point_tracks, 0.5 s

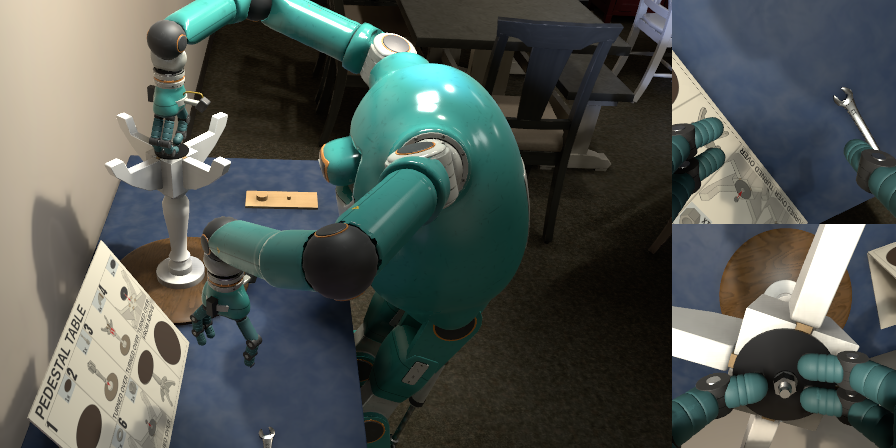R -337 -155 1442, -8 81 57, -24 54 -80, 18, tips 0 -19 130, 12 16 131, -12 17 131. L -193 217 1231, -7 82 56, 83 36 -42, 82, tips 0 50 145, 12 -49 147, -12 -49 147. Base. Camera 1059, 7 -82 -56
0: (169.3, 94.7, 1.374)
1: (176.5, 143.8, 1.458)
2: (168.6, 152.3, 1.427)
3: (0.000, -0.019, 0.130)
4: (0.012, 0.016, 0.131)
5: (-0.012, 0.017, 0.131)
10: (225.1, 293.4, 1.164)
11: (248.6, 358.2, 1.210)
12: (204.5, 333.1, 1.253)
13: (0.000, 0.050, 0.145)
14: (0.012, -0.049, 0.147)
15: (-0.012, -0.049, 0.147)
base: (0.000, 0.000, 0.000)

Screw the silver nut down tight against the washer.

0: (168.9, 93.3, 1.377)
1: (166.1, 143.3, 1.455)
2: (178.6, 149.8, 1.437)
3: (0.000, -0.018, 0.130)
4: (0.012, 0.016, 0.130)
5: (-0.012, 0.018, 0.131)
10: (225.1, 293.3, 1.164)
11: (248.7, 358.1, 1.210)
12: (204.5, 333.0, 1.253)
